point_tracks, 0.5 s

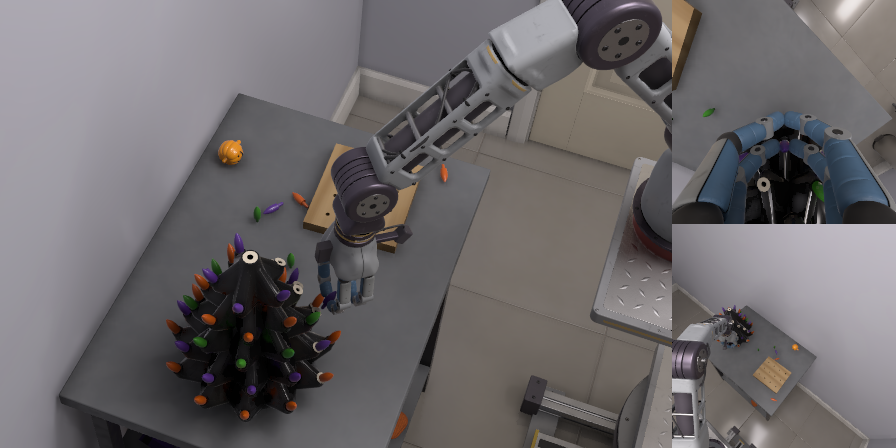R 8 105 1688, -12 63 77, 35 75 -56, 0, tips 18 -6 146, 18 7 146, -18 13 146, -18 -12 147. Camera 1545, 4 -61 -79
0: (350.7, 243.9, 1.595)
1: (338.2, 287.7, 1.693)
2: (342.9, 298.1, 1.682)
3: (0.018, -0.006, 0.146)
4: (0.018, 0.007, 0.146)
5: (-0.018, 0.013, 0.146)
6: (-0.018, -0.012, 0.147)

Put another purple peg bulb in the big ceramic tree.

0: (345.1, 246.2, 1.595)
1: (332.8, 289.8, 1.693)
2: (337.5, 300.2, 1.682)
3: (0.018, -0.004, 0.145)
4: (0.018, 0.003, 0.144)
5: (-0.018, 0.007, 0.144)
6: (-0.018, -0.007, 0.145)
